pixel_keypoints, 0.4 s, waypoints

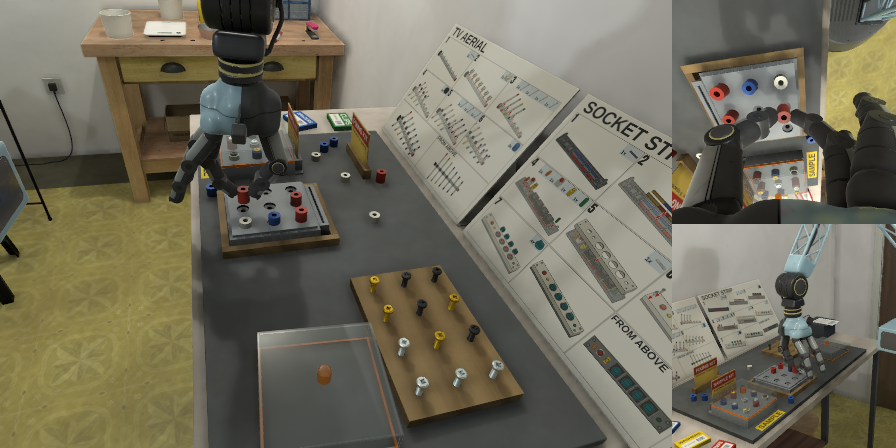R -152 -63 686, -12 78 61, -99 -4 -14, 14, tips 0 -20 176, 30 98 175, 0 17 178, -30 94 176. Camera 483, 7 -79 -61

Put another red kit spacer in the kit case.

R403342514410444511398443514t500507497i500497502m500490496r500500500
